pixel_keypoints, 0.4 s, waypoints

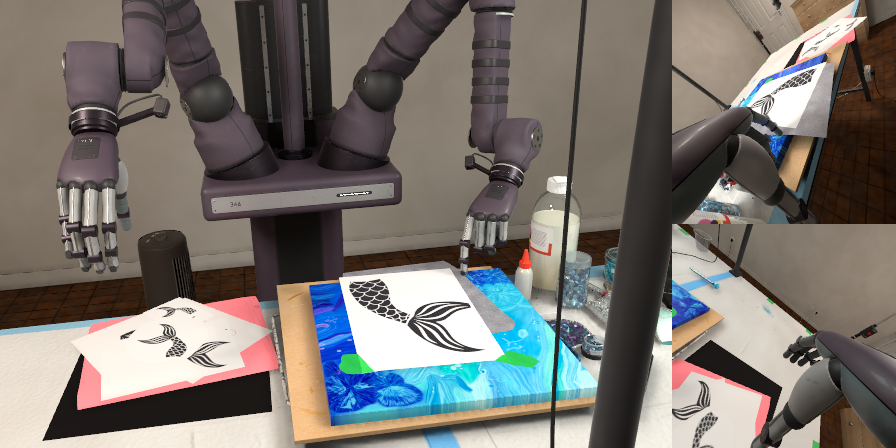R -305 24 837, 4 93 37, 15 37 -92, 114, tips 15 -24 137, 21 109 141, 4 109 141, -13 110 136, -28 111 118. L 274 66 1148, -3 96 28, 59 -21 78, 82, tips 15 25 137, 15 -109 141, 7 -35 80, -9 -32 70, -22 -32 63. Camera 549, -4 -93 -37

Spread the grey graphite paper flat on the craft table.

R266401500291498500273555500 L647451498652531500629553496t500500500i500500499m500500500r500500500l500500501
